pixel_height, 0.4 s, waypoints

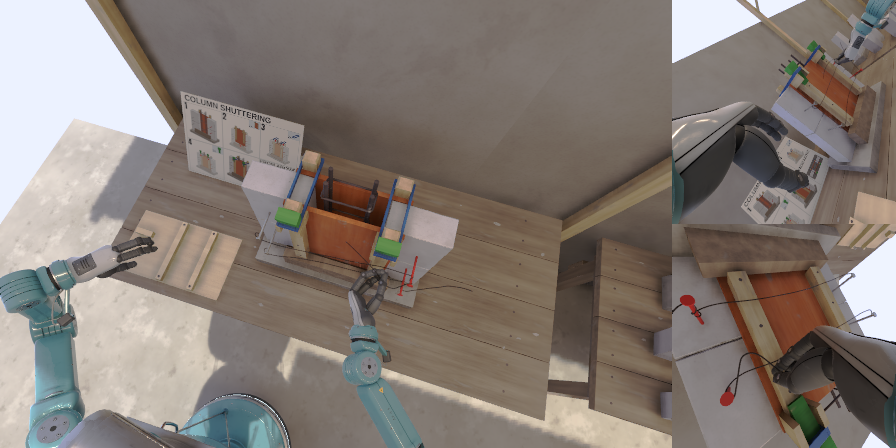R 134 875 198, 63 -15 76, -66 42 62, 0, tips 15 44 123, 22 51 125, 4 49 124. L -448 840 236, 41 82 40, -74 56 -37, 66, tips 15 -6 125, 21 -87 126, 4 -87 126. Base. Camera 1203, 2 93 36, 100 -2 0

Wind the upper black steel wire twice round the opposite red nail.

R379288326513477492500t502512495i498491496m500498499 L140255363500500500501t500501500i500500500m500500500 B500500500
